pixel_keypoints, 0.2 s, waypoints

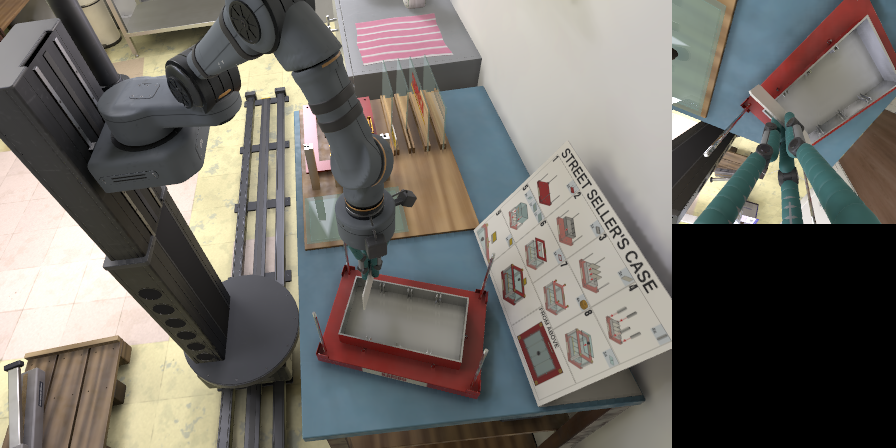R 67 94 864, 10 63 77, 96 16 -25, 7. Base. Camera 875, -10 -62 -77

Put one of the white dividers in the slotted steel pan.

R530514500528568499537570501 B500477500
